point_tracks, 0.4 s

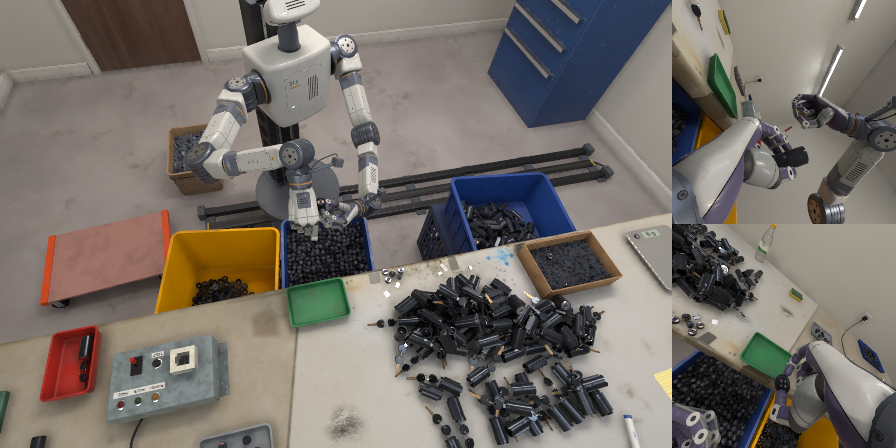R -69 17 1026, -2 56 83, 16 82 -55, 13, tips 17 27 107, 18 65 108, 7 45 63, -10 43 56, -22 42 51. L -40 -52 1144, -82 -34 -46, 4 -83 55, 21, tips 14 -31 126, 23 -67 125, 4 -67 124, -10 -35 101, -21 -38 54. Base. Camera 1808, 2 -55 -83
0: (308.5, 202.9, 0.927)
1: (309.6, 224.3, 1.035)
2: (311.1, 234.0, 1.017)
3: (0.017, 0.027, 0.107)
4: (0.018, 0.065, 0.108)
5: (0.007, 0.045, 0.063)
6: (-0.010, 0.043, 0.056)
7: (-0.022, 0.042, 0.051)
10: (352.9, 219.4, 1.198)
11: (322.5, 200.8, 1.155)
12: (321.7, 211.6, 1.132)
13: (0.014, -0.031, 0.126)
14: (0.023, -0.067, 0.125)
15: (0.004, -0.067, 0.124)
16: (-0.010, -0.035, 0.101)
17: (-0.021, -0.038, 0.054)
base: (0.000, 0.000, 0.000)

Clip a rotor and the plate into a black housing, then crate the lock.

0: (314.8, 175.8, 0.956)
1: (315.4, 200.7, 1.061)
2: (317.1, 206.1, 1.050)
3: (0.017, 0.034, 0.104)
4: (0.019, 0.057, 0.104)
5: (0.007, 0.045, 0.064)
6: (-0.011, 0.043, 0.056)
7: (-0.021, 0.041, 0.052)
10: (352.9, 219.4, 1.198)
11: (322.3, 202.6, 1.151)
12: (321.8, 209.6, 1.136)
13: (0.017, -0.065, 0.112)
14: (0.022, -0.052, 0.121)
15: (0.004, -0.053, 0.118)
17: (-0.021, -0.037, 0.054)
